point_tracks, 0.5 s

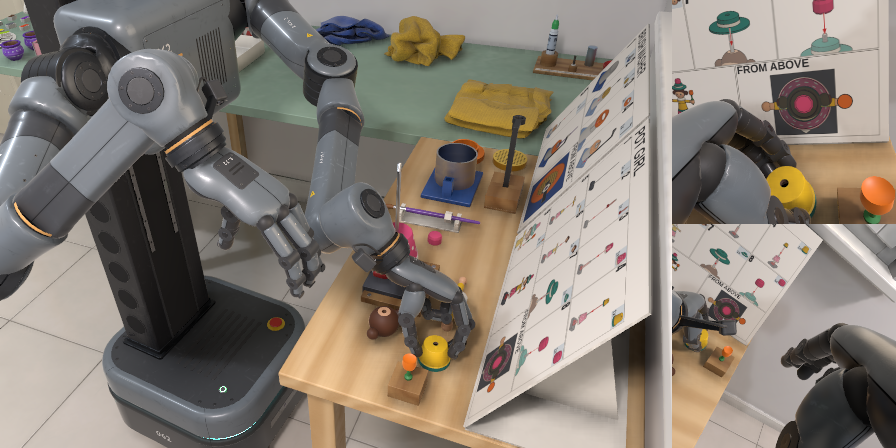R -79 35 692, 3 80 60, 88 26 -39, 96, tips 17 -13 122, 29 106 123, 6 107 125, -18 107 121. L 140 174 850, 4 98 21, -100 5 -1, 33, tips 17 -22 123, 26 -71 124, 6 -72 124, -13 -40 62. Base. Camera 680, -3 -80 -60
0: (255.0, 163.8, 0.620)
1: (225.5, 239.4, 0.714)
2: (310.0, 267.4, 0.669)
3: (0.017, -0.013, 0.122)
4: (0.029, 0.106, 0.123)
5: (0.006, 0.107, 0.125)
6: (-0.018, 0.107, 0.121)
10: (432.9, 264.2, 0.825)
11: (415.1, 346.4, 0.850)
12: (452.3, 344.6, 0.851)
13: (0.017, -0.022, 0.123)
14: (0.026, -0.071, 0.124)
15: (0.006, -0.072, 0.124)
16: (-0.013, -0.040, 0.062)
base: (0.000, 0.000, 0.000)

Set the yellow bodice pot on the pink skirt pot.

0: (255.2, 163.9, 0.620)
1: (225.6, 239.5, 0.714)
2: (310.2, 267.6, 0.669)
10: (424.5, 204.2, 0.779)
11: (404.0, 290.7, 0.808)
12: (432.2, 293.1, 0.802)
13: (0.018, -0.037, 0.120)
14: (0.025, -0.063, 0.123)
15: (0.006, -0.063, 0.123)
16: (-0.013, -0.041, 0.057)
